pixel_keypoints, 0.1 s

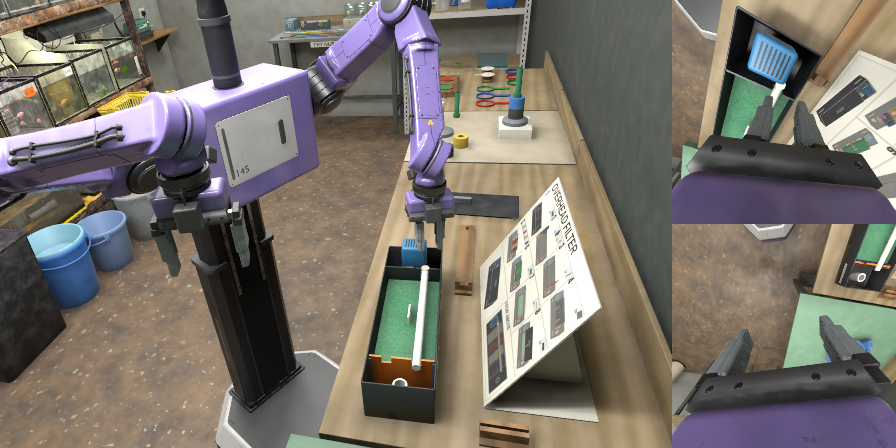R -188 54 726, 10 84 53, 99 -13 3, 94. L 207 42 1082, 10 85 52, 99 -11 -1, 31. Base. Camera 791, -10 -84 -53

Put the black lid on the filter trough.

R353447500 L597432551607496553584504545 B500500500
